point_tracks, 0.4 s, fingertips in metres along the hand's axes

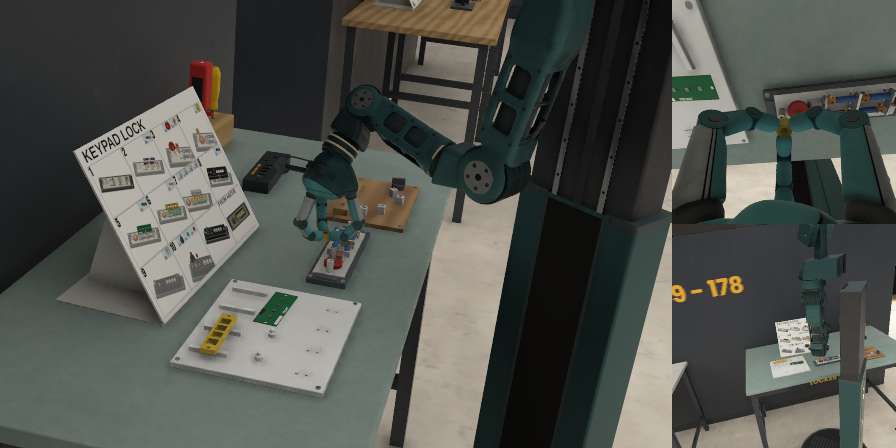R -20 27 1598, -9 91 40, 75 -20 63, 14, tips 0 -15 135, 13 8 135, -13 8 135. Base. Camera 744, 9 -91 -40
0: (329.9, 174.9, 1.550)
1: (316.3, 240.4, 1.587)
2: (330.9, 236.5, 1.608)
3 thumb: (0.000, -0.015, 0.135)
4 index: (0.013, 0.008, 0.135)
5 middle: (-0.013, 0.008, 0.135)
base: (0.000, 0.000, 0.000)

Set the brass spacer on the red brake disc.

0: (339.4, 179.4, 1.570)
1: (329.1, 243.0, 1.613)
2: (338.0, 240.8, 1.625)
3 thumb: (0.000, -0.012, 0.133)
4 index: (0.008, 0.004, 0.132)
5 middle: (-0.008, 0.005, 0.132)
